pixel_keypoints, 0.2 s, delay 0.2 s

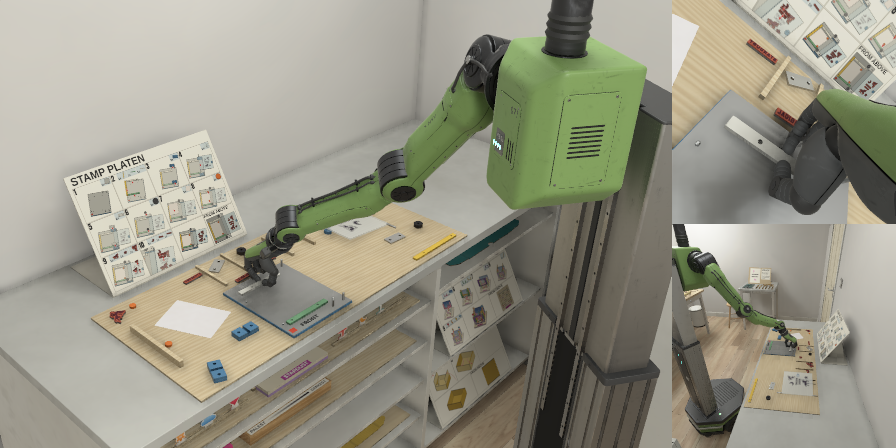R -178 146 1892, 6 87 49, -74 -29 61, 3, tips 18 33 106, 18 58 108, 7 45 64, -10 43 57. Base. Camera 1067, 2 -87 -49

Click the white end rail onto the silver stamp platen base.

R422528502429592503425590501t503527483i506476481m500500499r500500499 B500500500
